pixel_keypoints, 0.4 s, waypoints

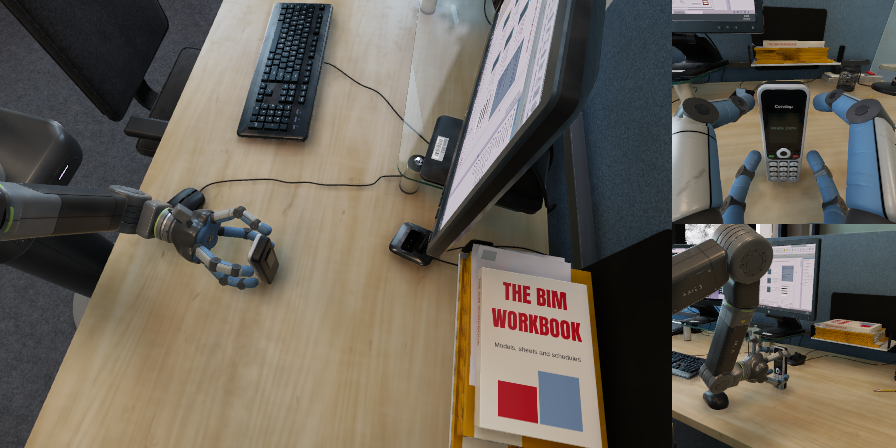R -140 57 675, 94 33 -4, -29 88 37, 90, tips 0 -53 147, 53 0 147, 0 53 147, -53 0 147. Camera 739, 3 -40 -92

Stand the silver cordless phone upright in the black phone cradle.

R362515501430514506419581498t500509500i492500500m500492500r508500500
